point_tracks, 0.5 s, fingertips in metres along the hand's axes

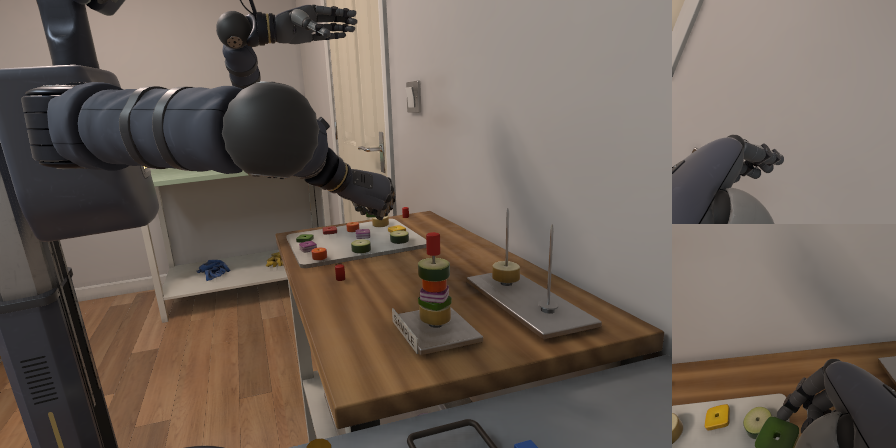R 83 -30 891, 17 53 83, 99 -7 -16, 20, tips 16 21 124, 15 68 126, 7 44 66, -10 41 59, -21 41 53. L 5 -419 904, 88 33 -33, -47 60 -64, 96, tips 15 12 123, 21 -106 124, 4 -106 125, -13 -107 122, -28 -104 102. Camera 324, -9 -96 -28
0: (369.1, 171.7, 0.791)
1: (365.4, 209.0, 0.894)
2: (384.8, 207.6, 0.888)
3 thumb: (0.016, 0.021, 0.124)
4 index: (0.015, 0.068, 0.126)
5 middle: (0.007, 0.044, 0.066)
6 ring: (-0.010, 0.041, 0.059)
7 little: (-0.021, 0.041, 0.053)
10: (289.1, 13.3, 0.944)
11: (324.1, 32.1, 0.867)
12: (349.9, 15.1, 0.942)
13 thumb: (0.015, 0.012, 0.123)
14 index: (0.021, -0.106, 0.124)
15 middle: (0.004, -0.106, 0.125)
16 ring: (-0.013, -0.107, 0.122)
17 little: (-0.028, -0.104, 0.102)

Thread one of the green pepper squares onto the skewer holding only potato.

0: (395.2, 157.8, 0.716)
1: (407.7, 199.6, 0.811)
2: (420.5, 199.7, 0.799)
3 thumb: (0.017, 0.027, 0.124)
4 index: (0.016, 0.061, 0.125)
5 middle: (0.007, 0.044, 0.067)
10: (289.2, 13.4, 0.944)
11: (324.2, 32.1, 0.867)
12: (350.0, 15.1, 0.942)
